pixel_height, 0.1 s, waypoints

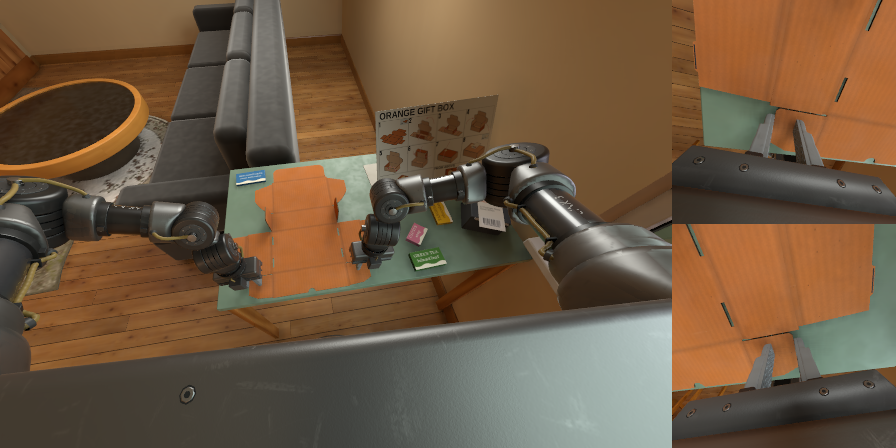R 88 693 285, -9 100 -1, 98 9 16, 29. L -246 693 229, 9 100 1, 98 -9 16, 28. Base. Head -6 58. Camera 707, 0 85 53, 100 0 0

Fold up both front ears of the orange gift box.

R362263018499500502499 L253280018501500499499 B500500500 E502499
